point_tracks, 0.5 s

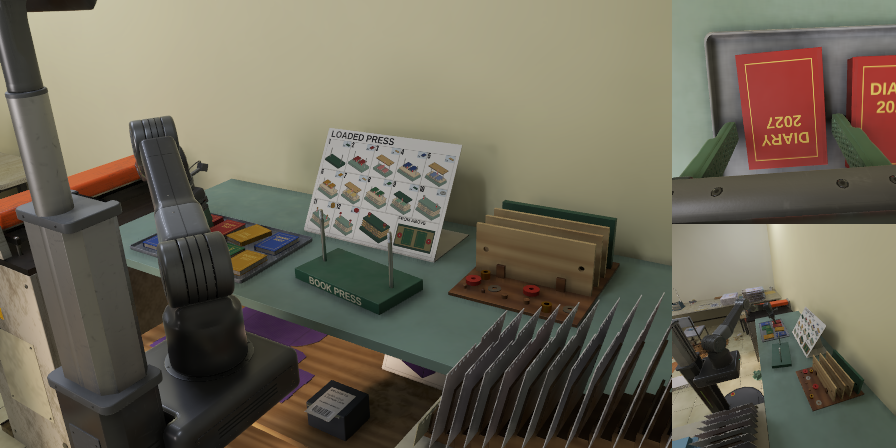R -407 -3 1998, 20 80 57, 84 16 -52, 90. Base. Camera 760, -7 -92 -39
0: (183.2, 188.4, 1.930)
1: (183.0, 219.2, 2.027)
2: (210.4, 225.2, 1.969)
base: (0.000, 0.000, 0.000)

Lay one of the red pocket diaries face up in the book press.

0: (183.0, 186.2, 1.927)
1: (186.1, 217.8, 2.017)
2: (206.8, 222.4, 1.973)
